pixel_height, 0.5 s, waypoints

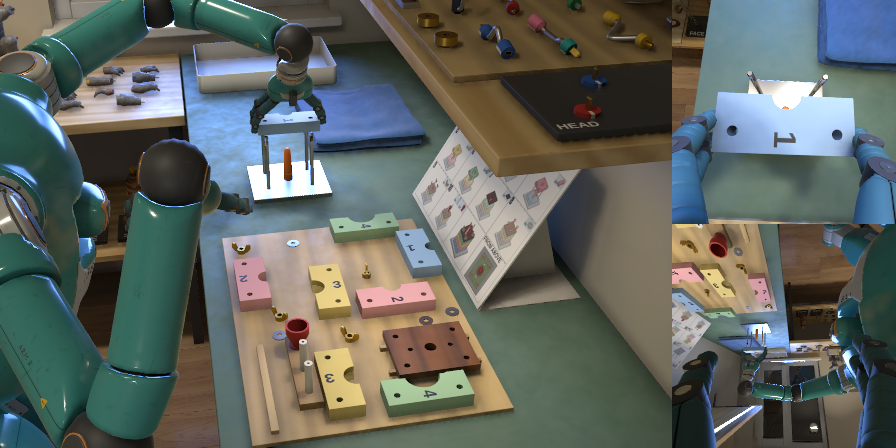R -195 545 928, -12 64 76, -99 1 -16, 126, tips 0 -75 146, 12 74 147, -12 74 147. L -103 708 1582, -10 88 47, 98 1 19, 125, tips 0 73 146, 12 -69 147, -12 -69 146. Base. Camera 877, 0 52 86, 100 0 0

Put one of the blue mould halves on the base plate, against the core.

R187212332t500500500i500500500m500500500 L288155089502501499485t500465506i500528504m500531504 B500500500
